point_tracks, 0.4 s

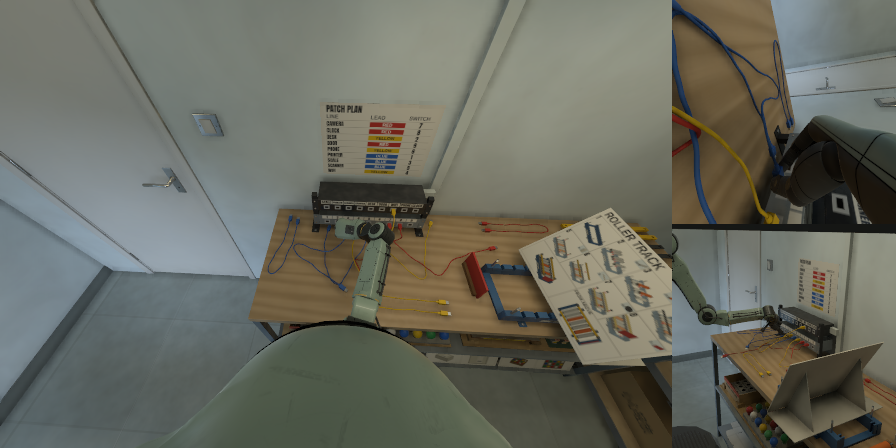R 48 25 1026, 8 -8 99, -99 -10 7, 2, tips 22 42 149, 21 71 151, 8 54 75, -14 52 67. Base. Head 2 51. Camera 888, 0 -63 -78
0: (344.8, 232.0, 0.907)
1: (348.4, 229.0, 1.025)
2: (343.5, 228.5, 1.027)
3: (0.022, 0.042, 0.149)
4: (0.021, 0.071, 0.151)
5: (0.008, 0.054, 0.075)
6: (-0.014, 0.052, 0.067)
base: (0.000, 0.000, 0.000)
head: (0.042, 0.890)

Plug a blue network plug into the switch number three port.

0: (349.3, 230.2, 0.915)
1: (349.2, 227.0, 1.035)
2: (344.7, 226.9, 1.035)
3: (0.024, 0.058, 0.144)
4: (0.023, 0.054, 0.145)
5: (0.008, 0.054, 0.076)
